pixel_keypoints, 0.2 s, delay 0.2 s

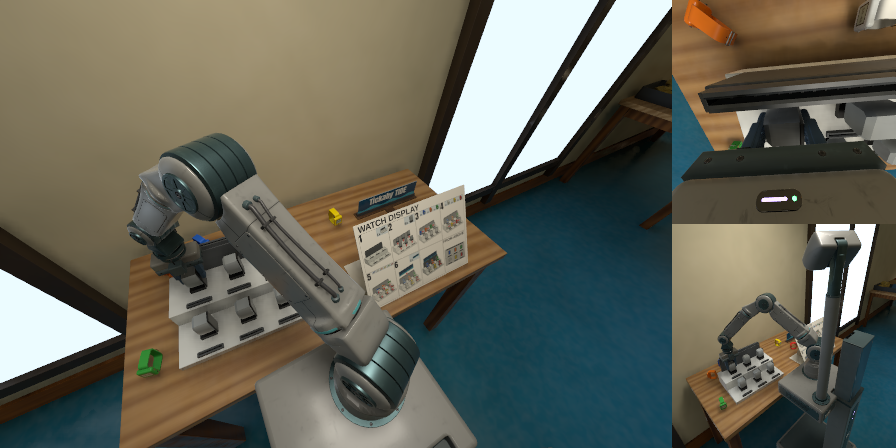R -425 156 740, 0 67 74, 92 -29 27, 45. Base. Camera 787, 0 -67 -74

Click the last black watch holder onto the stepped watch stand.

R337541496342582494370569498 B500500500
